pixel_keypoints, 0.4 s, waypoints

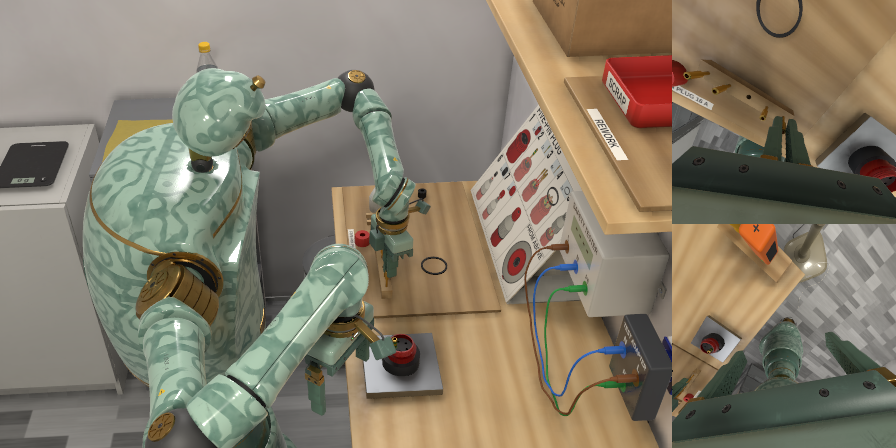R 8 231 1157, 2 78 63, -55 53 -64, 110. L 118 99 1687, 1 78 62, 39 57 -72, 7. Base. Camera 1216, -2 -78 -63

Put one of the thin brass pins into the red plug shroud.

R503645500 L557489473556560476552551473 B500500500
